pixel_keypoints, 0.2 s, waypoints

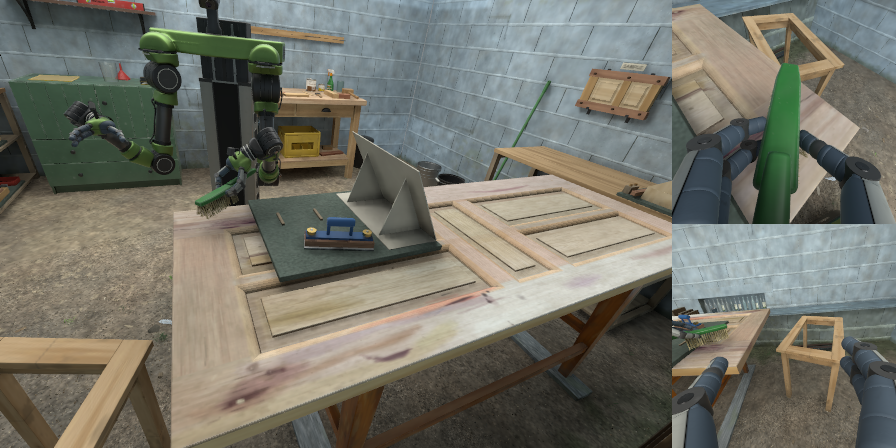R -827 -293 1077, 43 63 -65, -89 16 -44, 124, tips 0 -71 146, 12 70 147, -12 70 146. L -380 -114 1049, -37 89 -28, -91 -29 29, 24, tips 0 21 143, 12 -25 146, -12 -16 144. Base. Camera 1373, 10 -86 -51

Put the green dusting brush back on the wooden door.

R266352500289372501236375498t500500500i500501500m500500500 L421393491405435479413438487t500475489i500528489m500513494 B500500500
